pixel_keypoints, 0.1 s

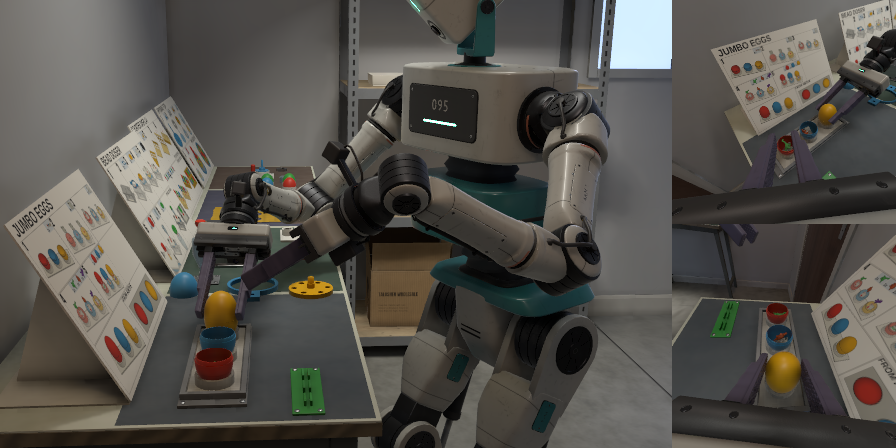R -193 143 1320, -9 80 -59, -99 -4 10, 56. L -107 71 1102, -74 46 49, 44 -22 87, 25. Base. Camera 1325, 1 -97 -24

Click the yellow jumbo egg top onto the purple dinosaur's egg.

R396539500404627500364624499 L485516500 B500500500
